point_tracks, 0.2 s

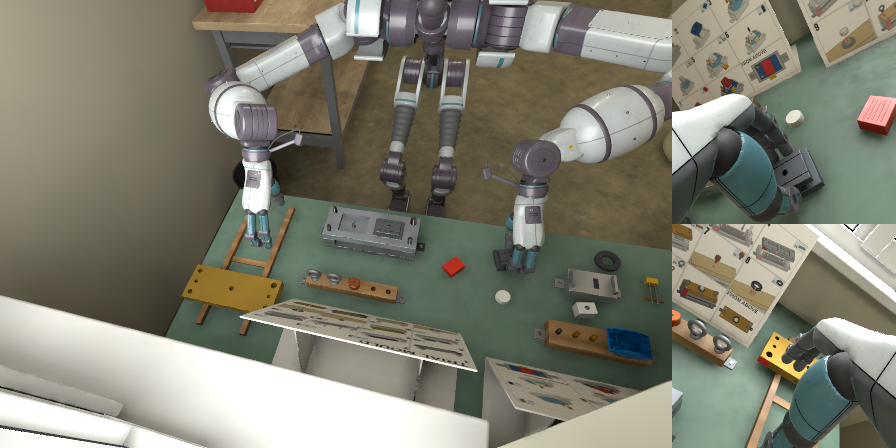R -164 -8 987, 11 56 82, -25 81 -52, 110, tips 21 -7 153, 34 123 154, 10 123 155. L 448 78 975, 11 60 79, 2 -80 60, 41, tips 22 -28 153, 34 -89 154, 9 -90 154. Base. Camera 925, -11 -56 -82
0: (257.8, 190.1, 0.889)
1: (279.2, 199.8, 1.021)
2: (262.0, 241.0, 0.953)
3: (0.021, -0.007, 0.153)
4: (0.034, 0.123, 0.154)
5: (0.010, 0.123, 0.155)
10: (525.3, 225.4, 0.880)
11: (509.0, 243.7, 0.993)
12: (515.1, 264.1, 0.957)
13: (0.022, -0.028, 0.153)
14: (0.034, -0.089, 0.154)
15: (0.009, -0.090, 0.154)
base: (0.000, 0.000, 0.000)

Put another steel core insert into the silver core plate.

0: (257.9, 190.3, 0.889)
1: (279.2, 200.0, 1.021)
2: (262.1, 241.1, 0.953)
5: (0.009, 0.123, 0.155)
10: (524.9, 227.1, 0.883)
11: (509.3, 247.5, 0.992)
12: (514.0, 263.0, 0.964)
13: (0.022, -0.033, 0.153)
14: (0.034, -0.086, 0.154)
15: (0.009, -0.088, 0.154)
